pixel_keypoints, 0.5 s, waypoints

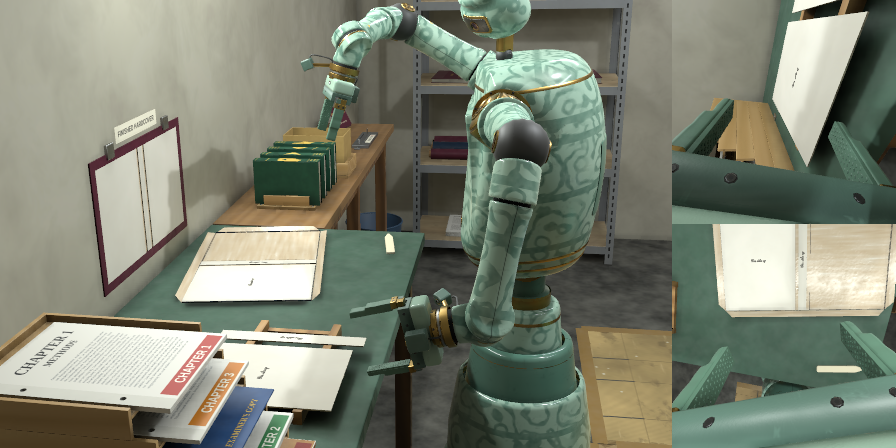R -20 -218 1979, -27 93 24, -18 -30 94, 110. L 52 201 1454, -94 21 28, 28 93 25, 99. Base. Camera 749, -3 -95 -31

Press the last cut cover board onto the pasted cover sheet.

R504284500 L594667507533729505516636505 B500500500
